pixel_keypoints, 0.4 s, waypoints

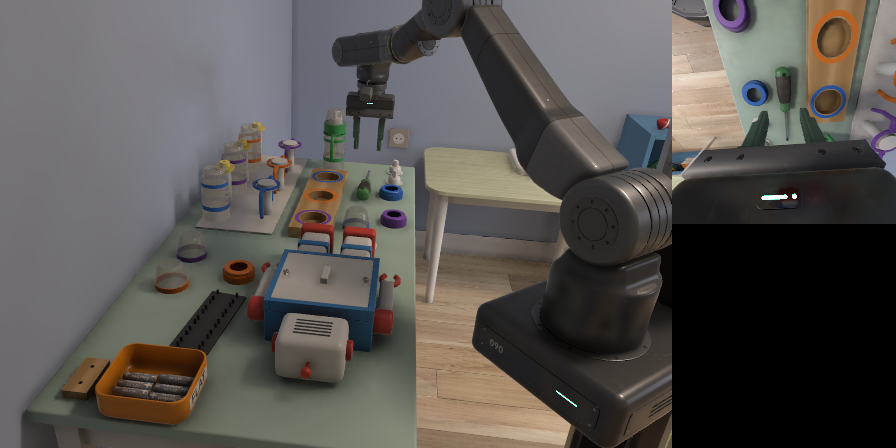R 77 -193 1416, -4 89 45, -99 -9 8, 44. Base. Camera 585, 4 -89 -45

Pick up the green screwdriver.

R533321500543395500516392500 B500500500
